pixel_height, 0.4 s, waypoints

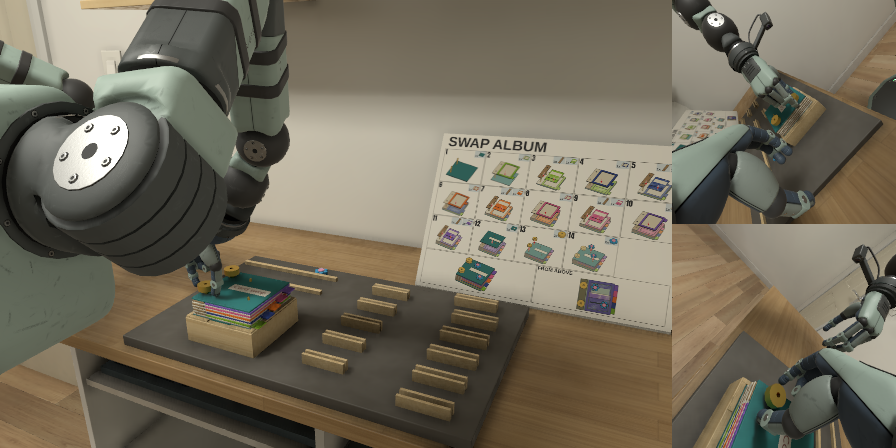R -212 367 789, -1 100 0, -74 -1 68, 23, tips 13 15 104, 12 64 105, 5 37 61, -8 34 54. L -314 330 919, 1 100 0, -88 1 47, 44, tips 13 -9 104, 20 -66 105, 5 -66 105, -8 -34 55. Base. Camera 470, -1 33 94, 100 3 0

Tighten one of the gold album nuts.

R206276117499499500499t500500500i500500500m500500500r500500500 L159234140500500500498t500497500i500499500m500499500r500500500 B500500500
